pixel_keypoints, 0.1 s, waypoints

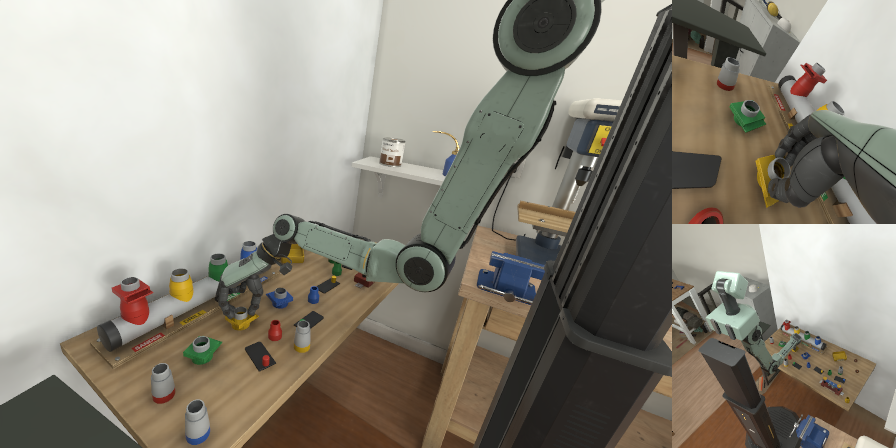R -255 228 847, -10 92 38, -98 -3 -19, 31, tips 20 29 149, 31 79 150, 8 78 150, -14 49 80. Base. Camera 610, 10 -92 -38

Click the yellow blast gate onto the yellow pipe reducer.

R404569501411626499397627503t500506500i500500500m500501500r500500499 B500500500
